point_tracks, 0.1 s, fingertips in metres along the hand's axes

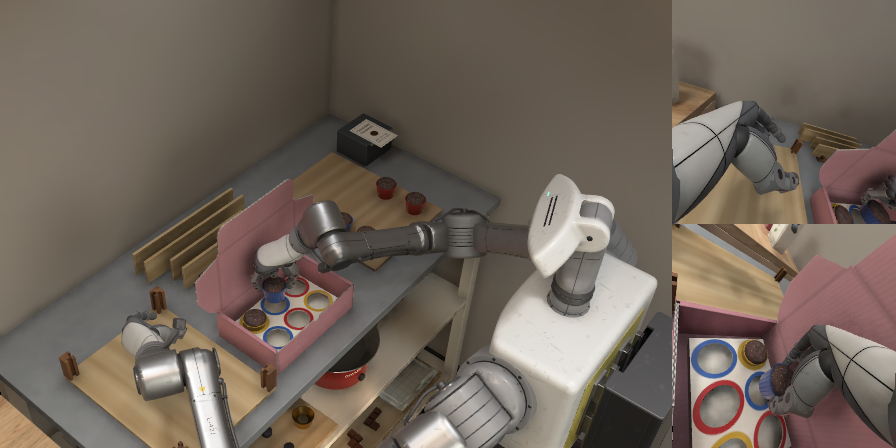R -140 140 1931, -5 61 79, -99 5 -10, 32, tips 13 16 134, 16 81 136, 7 47 73, -11 45 65. L -336 195 1693, 31 -8 95, 91 30 -28, 34, tips 13 -16 134, 16 -85 136, 6 -47 80, -11 -44 72. Base. Camera 1501, 4 -74 -67
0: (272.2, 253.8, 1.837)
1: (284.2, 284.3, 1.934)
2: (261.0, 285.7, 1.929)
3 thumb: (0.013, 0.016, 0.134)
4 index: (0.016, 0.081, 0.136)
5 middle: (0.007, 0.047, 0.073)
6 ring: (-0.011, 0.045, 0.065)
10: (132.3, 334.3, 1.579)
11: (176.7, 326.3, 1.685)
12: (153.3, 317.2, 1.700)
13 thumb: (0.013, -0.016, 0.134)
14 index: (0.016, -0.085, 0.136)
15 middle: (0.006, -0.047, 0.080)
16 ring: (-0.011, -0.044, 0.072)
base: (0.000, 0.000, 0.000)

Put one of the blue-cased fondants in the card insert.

0: (272.4, 255.7, 1.844)
1: (280.7, 286.3, 1.941)
2: (264.1, 287.2, 1.937)
3 thumb: (0.013, 0.021, 0.133)
4 index: (0.017, 0.075, 0.135)
6 ring: (-0.011, 0.045, 0.064)
10: (132.4, 334.3, 1.579)
11: (176.9, 326.3, 1.685)
12: (153.3, 317.2, 1.700)
14 index: (0.016, -0.086, 0.136)
16 ring: (-0.011, -0.043, 0.071)
